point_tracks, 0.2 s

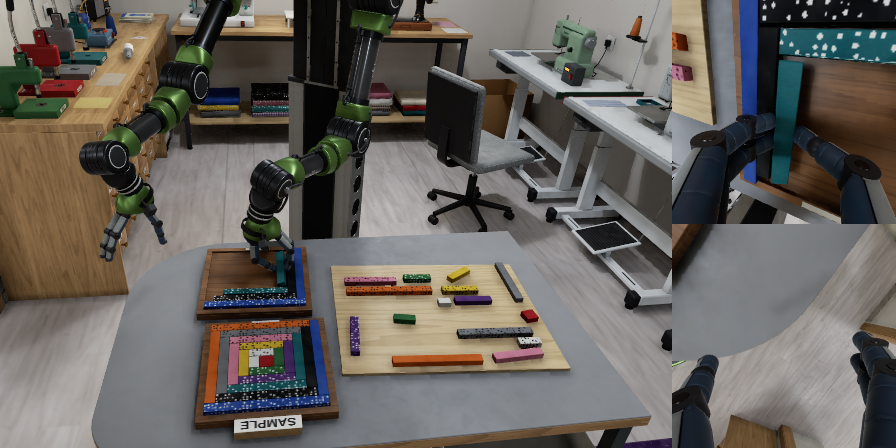R -476 52 1277, -11 93 34, -62 21 -76, 126, tips 0 -75 146, 12 74 147, -12 74 147. L -139 101 1326, 31 79 53, -94 32 8, 15, tips 0 17 145, 12 -16 146, -12 -16 146. Base. Camera 828, 4 -85 -52
0: (133.9, 197.1, 1.236)
1: (161.2, 238.0, 1.333)
2: (105.9, 252.6, 1.222)
3: (0.000, -0.075, 0.146)
4: (0.012, 0.074, 0.147)
5: (-0.012, 0.074, 0.147)
10: (259.7, 226.0, 1.263)
11: (271.9, 266.3, 1.328)
12: (285.2, 261.8, 1.325)
13: (0.000, 0.017, 0.145)
14: (0.012, -0.016, 0.146)
15: (-0.012, -0.016, 0.146)
base: (0.000, 0.000, 0.000)

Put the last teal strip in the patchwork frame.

0: (134.0, 197.2, 1.236)
1: (161.2, 238.0, 1.333)
2: (105.9, 252.7, 1.222)
10: (261.5, 228.9, 1.259)
11: (276.4, 268.3, 1.323)
12: (284.2, 265.7, 1.322)
13: (0.000, 0.010, 0.143)
14: (0.012, -0.009, 0.144)
15: (-0.012, -0.009, 0.144)
base: (0.000, 0.000, -0.001)
